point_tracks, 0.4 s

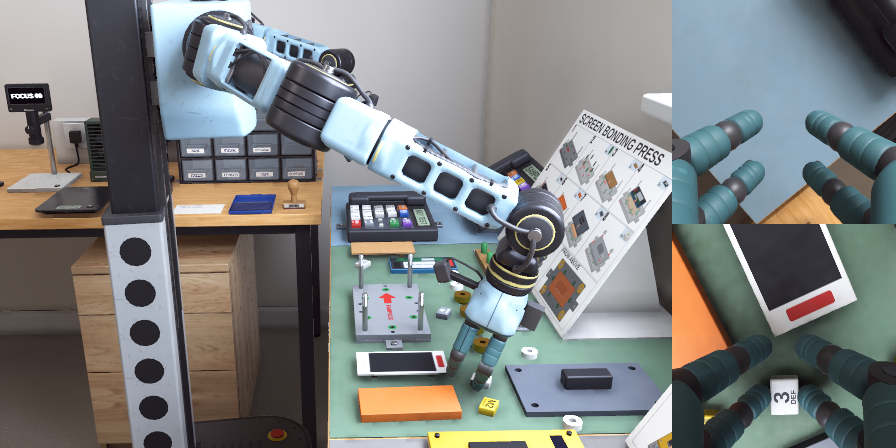R 175 188 913, -27 86 43, 40 -30 86, 13, tips 19 -15 131, 19 14 131, -19 17 131, -19 -16 131. L 57 -172 1687, 25 96 12, -64 26 -72, 25, tips 19 20 131, 19 -21 131, -19 -21 131, -19 20 131. Base. Camera 501, -2 -94 -33
0: (502.2, 291.4, 0.862)
1: (465.5, 372.7, 0.899)
2: (471.4, 360.6, 0.928)
3: (0.019, -0.015, 0.131)
4: (0.019, 0.014, 0.131)
5: (-0.019, 0.017, 0.131)
6: (-0.019, -0.016, 0.131)
10: (346.3, 103.2, 1.672)
11: (352.9, 153.6, 1.671)
12: (364.3, 150.1, 1.703)
13: (0.019, 0.020, 0.131)
14: (0.019, -0.021, 0.131)
15: (-0.019, -0.021, 0.131)
16: (-0.019, 0.020, 0.131)
base: (0.000, 0.000, 0.000)

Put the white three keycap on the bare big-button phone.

0: (502.2, 272.6, 0.859)
1: (465.2, 355.1, 0.896)
2: (470.8, 343.0, 0.925)
4: (0.019, 0.015, 0.131)
5: (-0.019, 0.014, 0.130)
6: (-0.019, -0.015, 0.131)
10: (346.5, 103.3, 1.672)
11: (353.1, 153.6, 1.670)
12: (364.5, 150.2, 1.702)
13: (0.019, 0.021, 0.132)
15: (-0.019, -0.020, 0.131)
16: (-0.019, 0.021, 0.131)
